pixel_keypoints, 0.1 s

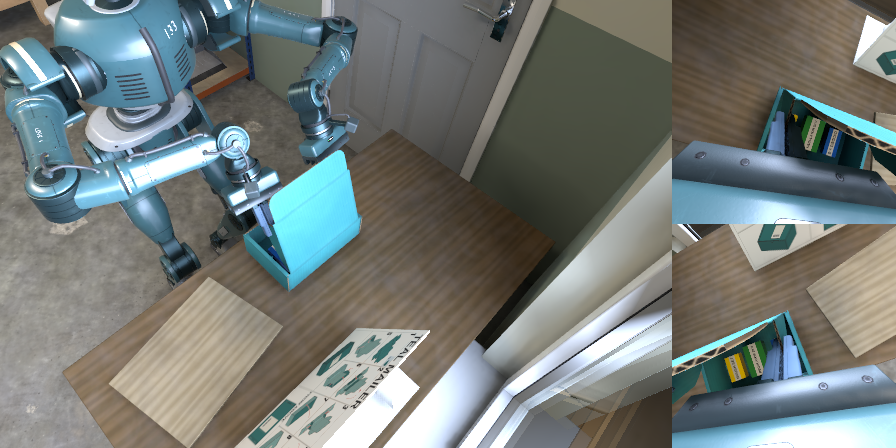R -142 10 975, 28 81 51, -81 49 -32, 2. L 5 -105 1065, 33 78 54, -60 61 -51, 2. Base. Camera 986, 5 -56 -82

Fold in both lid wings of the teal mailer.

R405432532432502515426507518 L475364528494434516498428513 B500500500
